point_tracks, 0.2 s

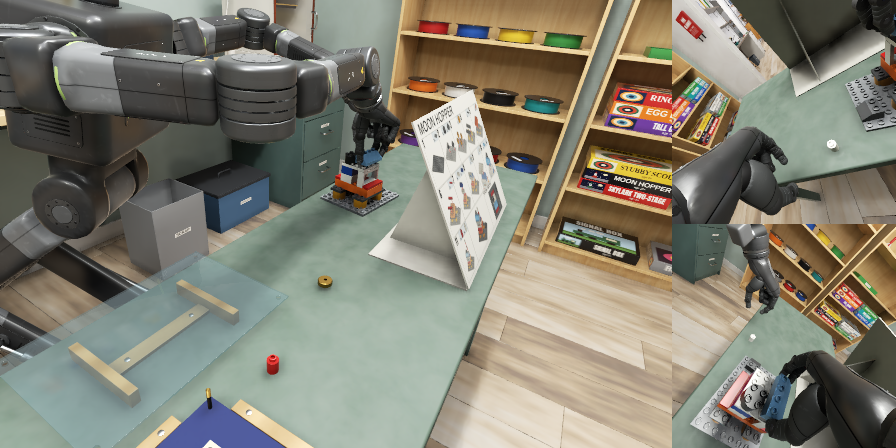R 77 -160 898, -8 87 49, 62 -34 71, 57, tips 15 11 124, 24 83 125, 6 83 125, -10 43 56, -22 42 51. L 91 -234 1159, -8 87 48, -97 -18 17, 17, tips 15 -25 124, 15 -69 125, 6 -44 74, -10 -40 66, -21 -39 60. Base. Camera 1173, 8 -87 -49
0: (375.1, 100.0, 0.840)
1: (358.7, 157.0, 0.871)
2: (377.4, 149.8, 0.925)
3: (0.015, 0.011, 0.124)
4: (0.024, 0.083, 0.125)
5: (0.006, 0.083, 0.125)
6: (-0.010, 0.043, 0.056)
7: (-0.022, 0.042, 0.051)
10: (370.5, 103.0, 1.101)
11: (359.5, 143.3, 1.162)
12: (371.6, 145.1, 1.156)
13: (0.015, -0.025, 0.124)
14: (0.015, -0.069, 0.125)
15: (0.006, -0.044, 0.074)
16: (-0.010, -0.040, 0.066)
17: (-0.021, -0.039, 0.060)
base: (0.000, 0.000, 0.000)

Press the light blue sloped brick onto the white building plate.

0: (374.5, 100.2, 0.840)
1: (360.0, 156.5, 0.877)
2: (375.2, 150.7, 0.921)
3: (0.017, 0.048, 0.115)
4: (0.023, 0.064, 0.122)
5: (0.005, 0.064, 0.120)
7: (-0.021, 0.041, 0.051)
10: (370.6, 103.1, 1.102)
11: (359.5, 143.4, 1.163)
12: (371.7, 145.2, 1.156)
15: (0.006, -0.044, 0.075)
17: (-0.021, -0.039, 0.059)
